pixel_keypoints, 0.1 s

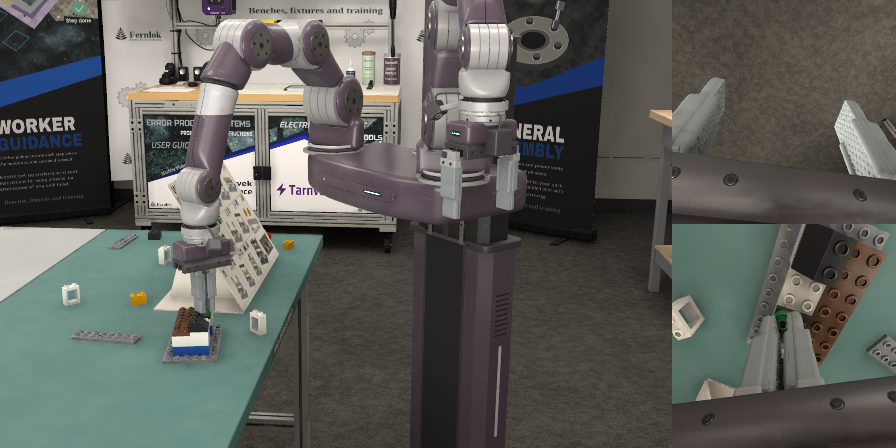R -243 149 1543, 1 97 24, -82 14 -55, 8. L 207 -28 1212, 0 97 24, 84 -13 53, 94. Base. Camera 1360, 0 -97 -25

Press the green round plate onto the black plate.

R365525500373616498364619501 L644347500 B500500500
